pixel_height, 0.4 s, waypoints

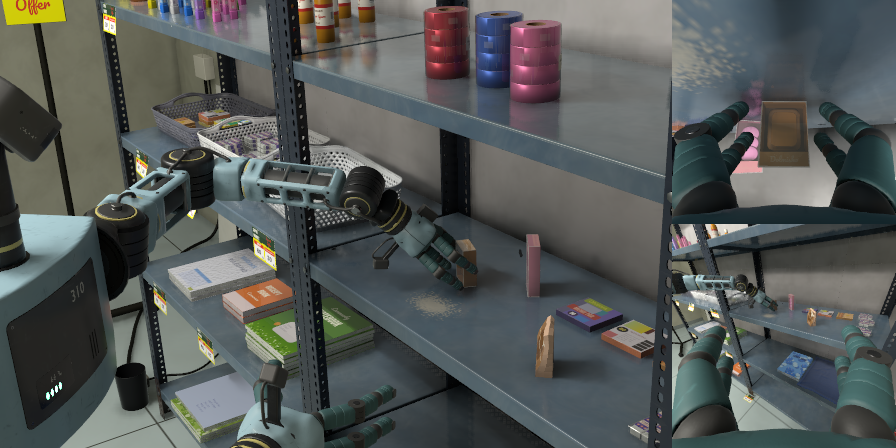R -44 529 853, 43 8 90, 90 4 -44, 112, tips 19 -66 131, 19 66 131, -19 66 131, -19 -66 131. L 168 675 1494, 72 69 8, -12 0 99, 69, tips 19 43 131, 19 -43 131, -19 -42 131, -19 42 131. Camera 707, -2 36 93, 100 7 0

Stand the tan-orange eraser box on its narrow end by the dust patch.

R326396178500500500500 L436245072500500498501t500500500i500500500m500500500r500500500
